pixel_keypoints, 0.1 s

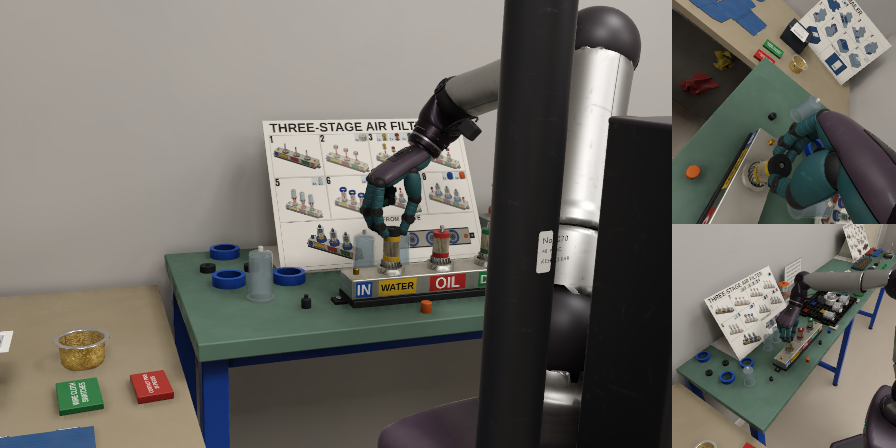R 92 7 1222, -2 97 23, -95 6 -30, 19, tips 15 29 124, 23 63 125, 5 63 125, -10 40 61, -21 40 55. Base. Camera 409, 2 -97 -23

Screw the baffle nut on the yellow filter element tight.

R558395500563505494548504507t504534485i498481493m500484492r500500498l500500499 B500500500
